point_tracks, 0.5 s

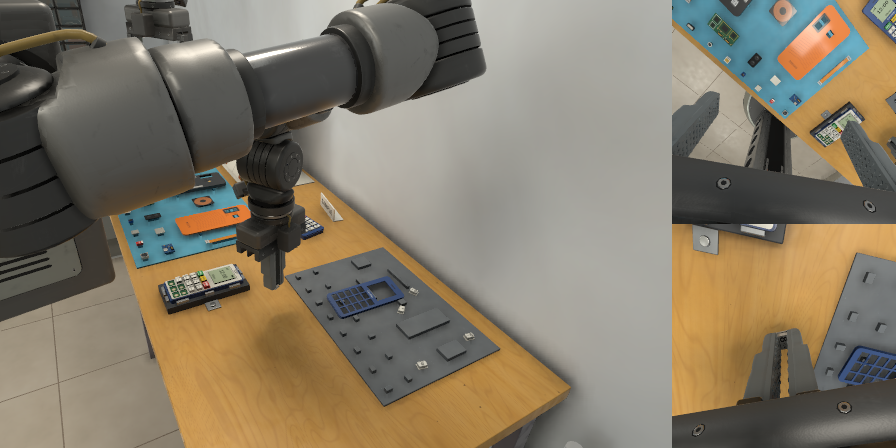R -103 91 749, -5 86 50, 57 -39 72, 8. L -323 -278 856, -6 86 51, 89 27 -36, 110. Base. Camera 1384, 5 -86 -51
0: (270.9, 214.7, 0.689)
1: (266.8, 282.0, 0.739)
2: (278.2, 273.8, 0.759)
10: (155.0, 6.5, 0.795)
11: (190.8, 81.9, 0.832)
12: (139.0, 71.3, 0.879)
base: (0.000, 0.000, 0.000)

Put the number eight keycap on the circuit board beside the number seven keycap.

0: (186.0, 207.5, 0.708)
1: (186.3, 271.9, 0.762)
2: (201.2, 267.0, 0.776)
10: (155.0, 6.4, 0.795)
11: (190.9, 81.7, 0.832)
12: (139.1, 71.2, 0.879)
